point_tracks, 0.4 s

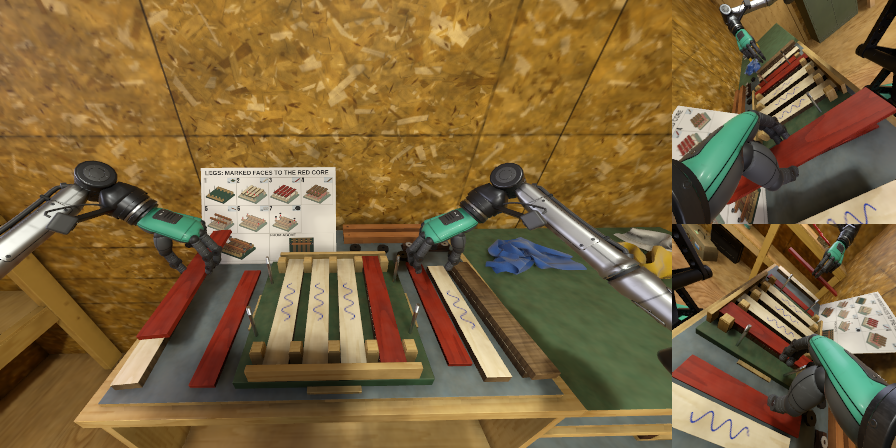R 220 95 508, -1 86 52, -100 0 -2, 55, tips 15 11 124, 23 82 125, 6 82 126, -10 40 66, -21 39 59. L -300 92 480, 5 85 52, -100 9 -4, 41, tips 15 -19 124, 24 -75 125, 6 -75 125, -10 -41 56, -22 -41 51. Base. Head 0 26. Camera 871, 0 -85 -52
0: (446.0, 219.1, 0.446)
1: (448.5, 264.7, 0.509)
2: (415.6, 265.0, 0.507)
3: (0.015, 0.011, 0.124)
4: (0.023, 0.082, 0.125)
5: (0.006, 0.082, 0.126)
6: (-0.010, 0.040, 0.066)
7: (-0.021, 0.039, 0.059)
10: (171.0, 217.6, 0.418)
11: (180.5, 267.4, 0.479)
12: (209.8, 264.7, 0.481)
13: (0.015, -0.019, 0.124)
14: (0.024, -0.075, 0.125)
15: (0.006, -0.075, 0.125)
16: (-0.010, -0.041, 0.056)
17: (-0.022, -0.041, 0.051)
base: (0.000, 0.000, 0.000)
head: (0.000, 0.452)

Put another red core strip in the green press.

0: (450.0, 243.5, 0.483)
1: (452.1, 283.3, 0.545)
2: (421.6, 283.7, 0.544)
6: (-0.010, 0.041, 0.065)
10: (219.8, 217.9, 0.419)
11: (230.7, 267.1, 0.482)
12: (252.1, 264.4, 0.481)
13: (0.020, -0.061, 0.107)
14: (0.021, -0.051, 0.119)
15: (0.005, -0.053, 0.117)
16: (-0.010, -0.043, 0.055)
17: (-0.022, -0.042, 0.050)
